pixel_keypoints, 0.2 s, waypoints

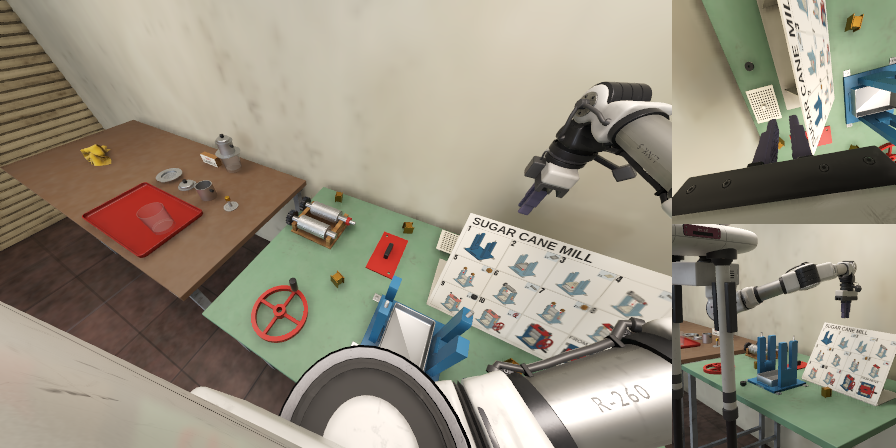R 452 -42 533, 0 69 73, -52 62 -59, 16. Base. Camera 671, 0 -68 -73

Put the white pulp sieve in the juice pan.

R724405498687466498687479498 B533479497
